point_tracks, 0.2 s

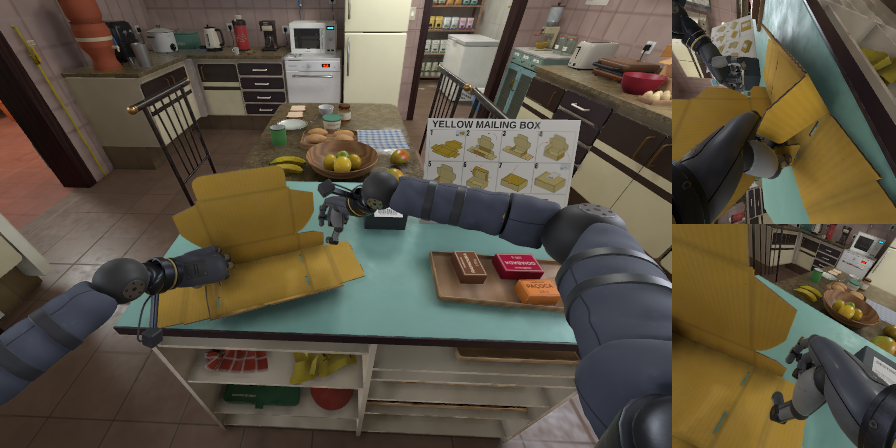R -29 23 699, -36 78 51, -30 -61 73, 31, tips 15 15 112, 16 79 113, 6 43 73, -10 40 66, -21 39 59. L -280 120 655, -20 19 96, -95 22 -24, 0, tips 12 -41 123, 18 -53 125, 4 -53 123, -12 -53 120, -29 -51 109. Base. Head -19 40. Camera 536, 0 -77 -64
0: (341.0, 192.1, 0.638)
1: (326.2, 238.8, 0.680)
2: (320.7, 225.9, 0.717)
3: (0.015, 0.015, 0.112)
4: (0.016, 0.079, 0.113)
5: (0.006, 0.043, 0.073)
6: (-0.010, 0.040, 0.066)
7: (-0.021, 0.039, 0.059)
10: (203.7, 272.8, 0.539)
11: (212.0, 275.0, 0.652)
12: (220.9, 272.8, 0.657)
13: (0.012, -0.041, 0.123)
14: (0.018, -0.053, 0.125)
15: (0.004, -0.053, 0.123)
16: (-0.012, -0.053, 0.120)
17: (-0.029, -0.051, 0.109)
base: (0.000, 0.000, 0.000)
head: (-0.326, 0.696)

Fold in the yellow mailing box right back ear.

0: (336.2, 200.0, 0.653)
1: (322.3, 245.4, 0.696)
2: (316.6, 231.1, 0.736)
3: (0.015, 0.011, 0.112)
4: (0.016, 0.081, 0.113)
5: (0.006, 0.044, 0.074)
7: (-0.021, 0.039, 0.060)
10: (204.5, 275.7, 0.552)
11: (212.5, 279.7, 0.663)
12: (221.2, 277.5, 0.668)
13: (0.018, -0.068, 0.109)
14: (0.019, -0.038, 0.118)
15: (0.005, -0.047, 0.121)
17: (-0.028, -0.051, 0.109)
